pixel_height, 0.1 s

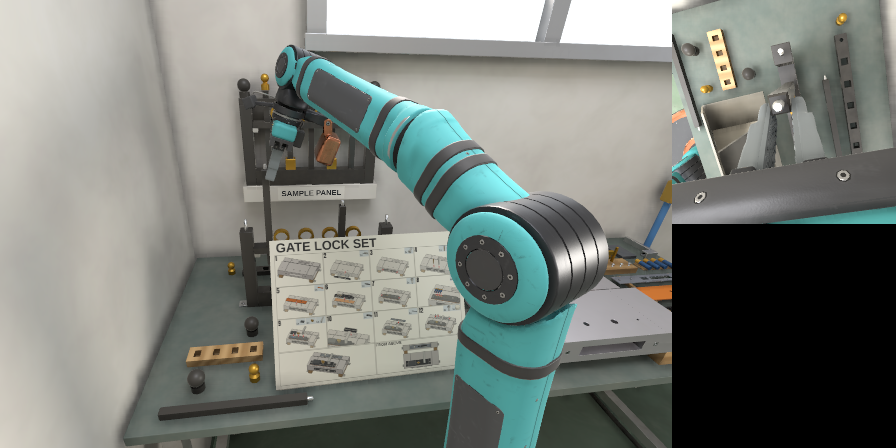R -141 247 753, -31 95 -5, -15 0 99, 15. Base. Camera 615, 1 44 90, 100 -3 0

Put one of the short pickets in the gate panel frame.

R271185338500500500491 B500500500
